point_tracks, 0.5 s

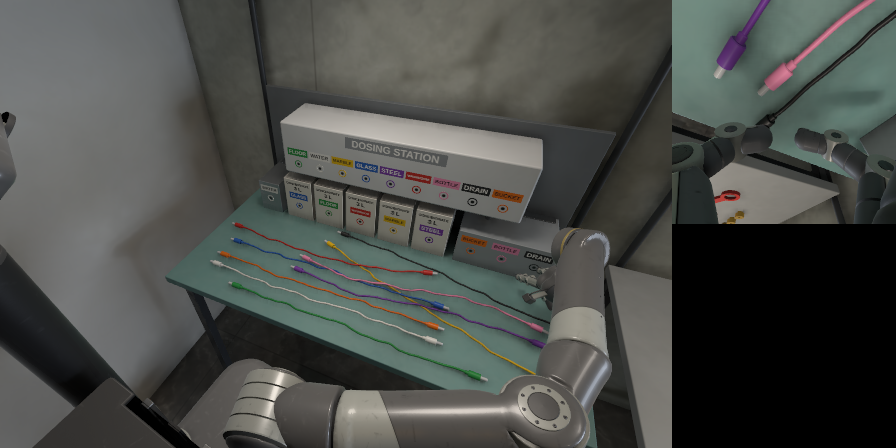R 575 236 900, 27 66 70, -15 -69 71, 20, tips 0 -23 158, 30 125 157, 0 20 160, -30 125 157. Base. Camera 1648, -2 -76 -65
0: (563.7, 289.2, 0.816)
1: (559.2, 320.1, 0.886)
2: (550.0, 306.6, 0.914)
3: (0.000, -0.023, 0.158)
4: (0.030, 0.125, 0.157)
5: (0.000, 0.020, 0.160)
6: (-0.030, 0.125, 0.157)
base: (0.000, 0.000, 0.000)

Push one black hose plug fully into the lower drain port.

0: (560.3, 285.7, 0.828)
1: (559.4, 320.2, 0.887)
2: (554.5, 306.9, 0.916)
5: (0.000, 0.021, 0.160)
